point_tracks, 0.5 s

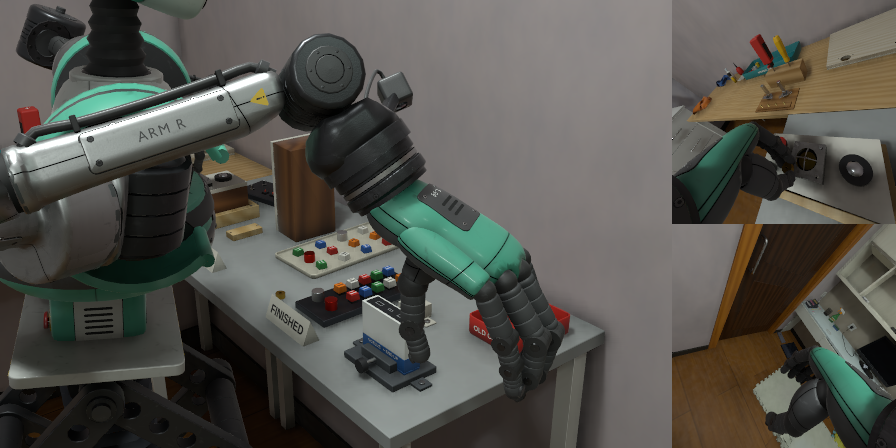R 97 95 548, 4 93 37, 92 12 -39, 60, tips 15 9 124, 21 84 125, 4 84 125, -12 85 122, -27 87 109. L -318 -106 1639, 6 87 50, 95 10 -29, 8, tips 15 -33 124, 24 -55 126, 6 -58 125, -10 -43 56, -22 -42 51. Base. Camera 645, -3 -92 -39
0: (473.7, 198.7, 0.504)
1: (416.1, 344.7, 0.564)
2: (525.0, 365.0, 0.533)
3: (0.015, 0.009, 0.124)
4: (0.021, 0.084, 0.125)
5: (0.004, 0.084, 0.125)
6: (-0.012, 0.085, 0.122)
7: (-0.027, 0.087, 0.109)
10: (178.5, 122.1, 1.579)
11: (193.6, 174.5, 1.635)
12: (181.8, 173.5, 1.643)
13: (0.015, -0.033, 0.124)
14: (0.024, -0.055, 0.126)
15: (0.006, -0.058, 0.125)
16: (-0.010, -0.043, 0.056)
17: (-0.022, -0.042, 0.051)
base: (0.000, 0.000, 0.000)

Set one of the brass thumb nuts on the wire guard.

0: (473.6, 198.6, 0.504)
1: (415.7, 344.6, 0.564)
2: (525.3, 365.0, 0.533)
4: (0.021, 0.085, 0.126)
5: (0.004, 0.085, 0.125)
10: (178.1, 121.4, 1.579)
11: (193.9, 173.8, 1.634)
12: (180.7, 172.7, 1.643)
13: (0.015, -0.032, 0.124)
14: (0.024, -0.057, 0.125)
15: (0.006, -0.059, 0.125)
